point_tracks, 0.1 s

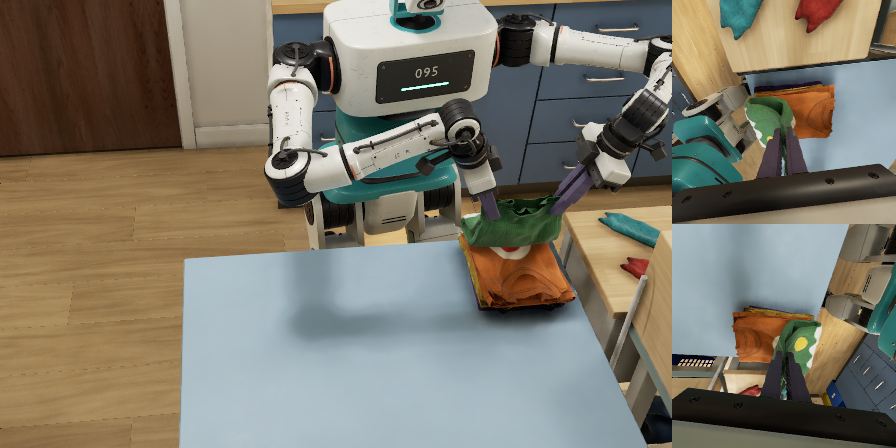R 299 -26 1599, 35 57 74, -13 -75 64, 8. L 428 -35 1613, -42 63 66, 12 76 -64, 8. Base. Camera 2037, 2 -75 -66
0: (476.6, 171.0, 1.510)
1: (492.3, 215.0, 1.590)
2: (488.7, 204.2, 1.608)
10: (594.1, 163.4, 1.534)
11: (557.5, 210.4, 1.604)
12: (553.3, 199.7, 1.622)
base: (0.000, 0.000, 0.000)

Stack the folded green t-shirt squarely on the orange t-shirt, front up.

0: (477.5, 178.8, 1.508)
1: (493.3, 222.6, 1.588)
2: (489.7, 211.6, 1.606)
10: (594.9, 171.0, 1.533)
11: (558.0, 217.1, 1.604)
12: (554.2, 207.4, 1.620)
